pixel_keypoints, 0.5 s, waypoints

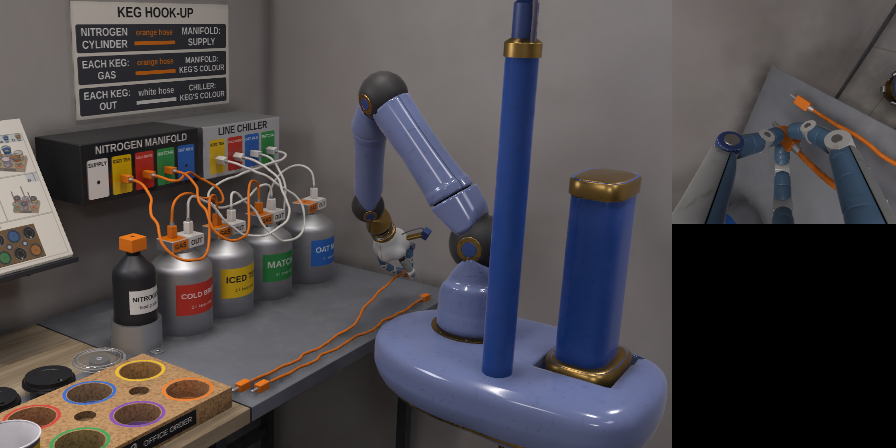R 175 113 1996, 41 61 68, -50 77 -39, 9, tips 0 -9 143, 13 5 145, -13 5 145. Base. Camera 702, 2 -97 -26

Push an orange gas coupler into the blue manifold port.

R527423450541474451541483450t500507497i483493490m516493491 B500500500
